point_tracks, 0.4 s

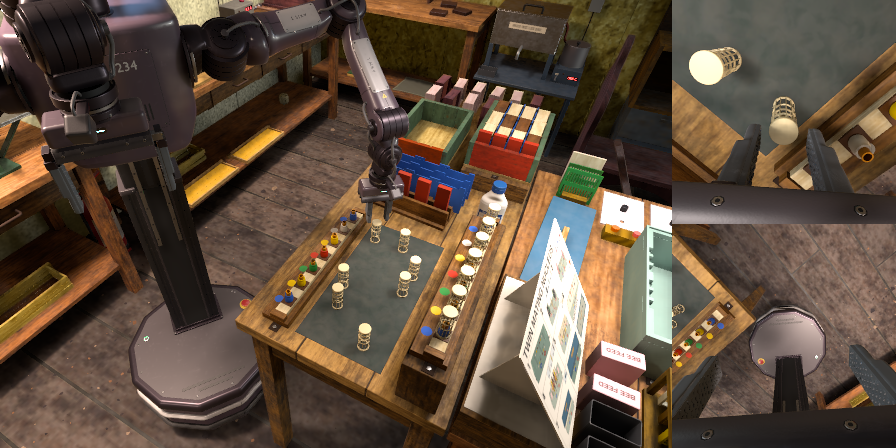R -293 -45 589, -2 74 68, -90 28 -33, 110. L 114 -20 1169, -2 74 68, -98 12 -15, 39. Base. Camera 864, 2 -74 -68
0: (91.8, 110.9, 0.507)
1: (171.9, 178.7, 0.610)
2: (71.8, 202.5, 0.567)
10: (380.5, 180.6, 1.087)
11: (366.2, 216.8, 1.164)
12: (386.8, 214.4, 1.173)
base: (0.000, 0.000, 0.000)

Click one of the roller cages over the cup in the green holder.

0: (92.5, 111.5, 0.507)
1: (172.3, 179.2, 0.610)
2: (72.2, 202.9, 0.567)
10: (380.0, 189.2, 1.106)
11: (365.9, 224.3, 1.183)
12: (386.2, 221.8, 1.192)
